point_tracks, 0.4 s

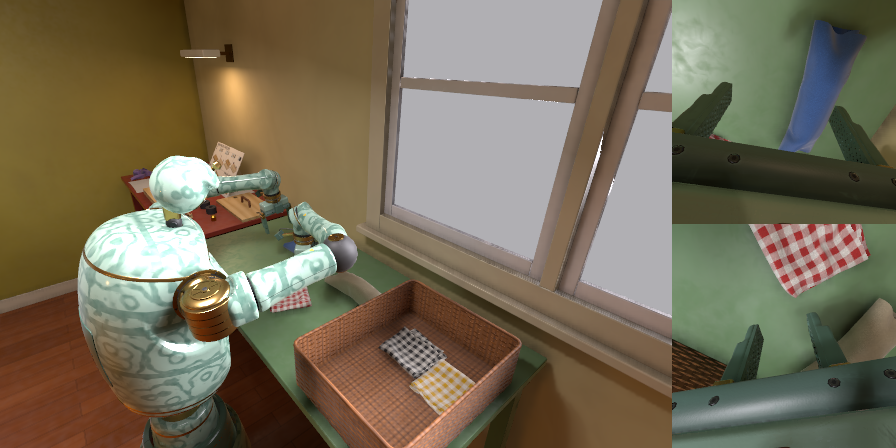R -102 166 1216, 1 91 41, 4 -41 91, 47. L -239 6 1516, 11 86 50, 79 -38 48, 103. Base. Camera 819, 0 -90 -43
0: (303.0, 240.5, 1.166)
1: (303.3, 277.8, 1.185)
2: (305.7, 267.1, 1.246)
10: (272.3, 199.0, 1.456)
11: (290.4, 219.0, 1.545)
12: (265.2, 230.2, 1.486)
base: (0.000, 0.000, 0.000)

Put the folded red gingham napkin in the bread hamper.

0: (292.4, 243.7, 1.237)
1: (294.3, 278.9, 1.254)
2: (294.9, 269.0, 1.316)
